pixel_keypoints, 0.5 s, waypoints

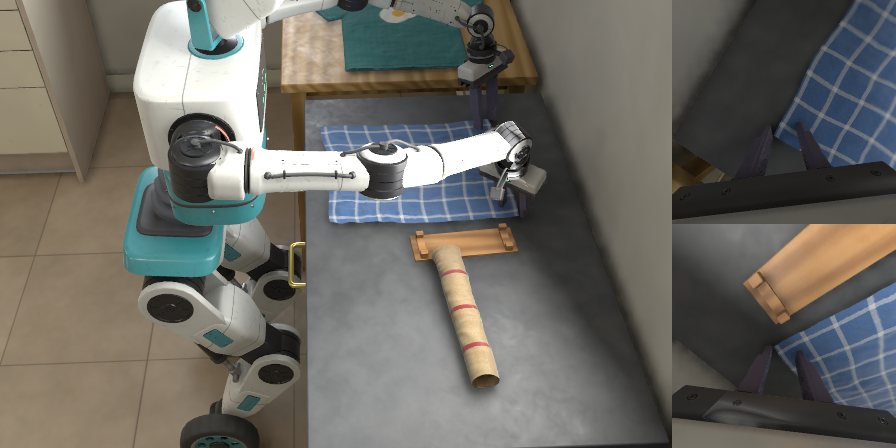R 390 -40 1676, 22 45 86, -80 -42 42, 42. L 370 -259 1890, 16 79 60, -73 50 -47, 42. Base. Camera 1962, -1 -70 -72

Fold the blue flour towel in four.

R665426506674471509661462502 L639284496637353499646345492 B500500500
